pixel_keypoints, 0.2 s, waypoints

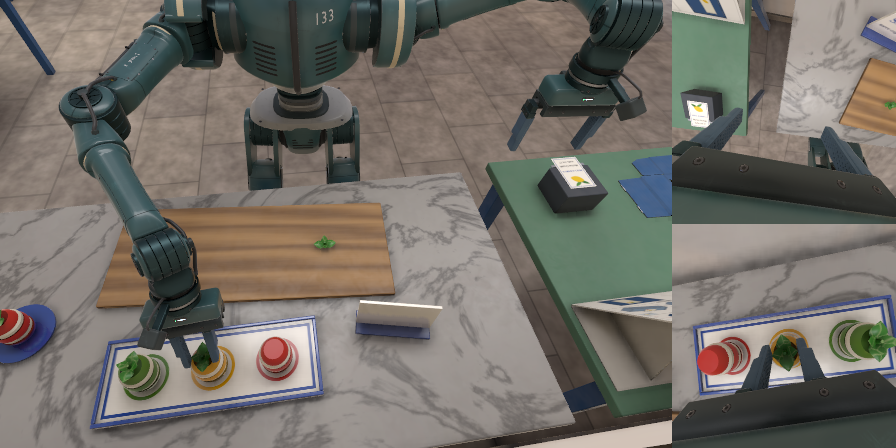R -228 222 609, 7 86 50, -98 16 -14, 35. L 378 -148 652, -3 58 82, -100 4 -6, 110. Base. Camera 1585, 3 -58 -82

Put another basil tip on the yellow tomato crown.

R344616499385689502344702499 L747287500 B500500500
